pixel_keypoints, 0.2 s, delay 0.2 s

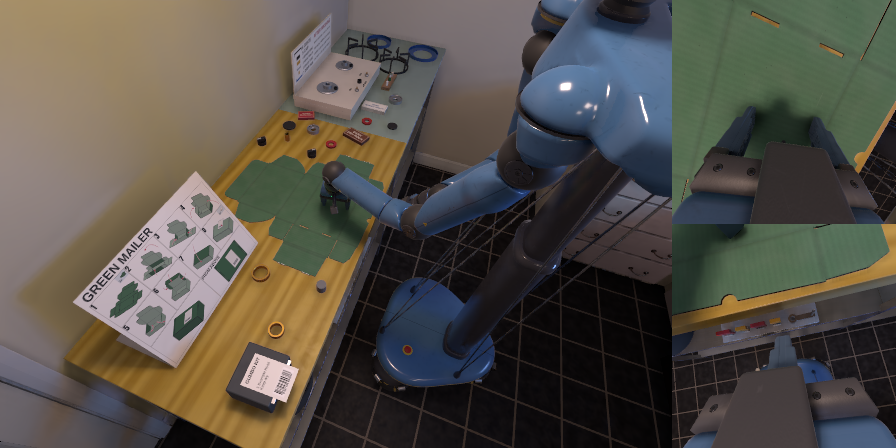R 216 -24 1314, -55 31 77, 41 -71 57, 0. L 0 -77 1312, 3 38 92, 98 18 -11, 78. Base. Camera 1003, 3 -62 -79

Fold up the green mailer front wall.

R578471502554491502556486502 L498450510514475508485469509 B500500500
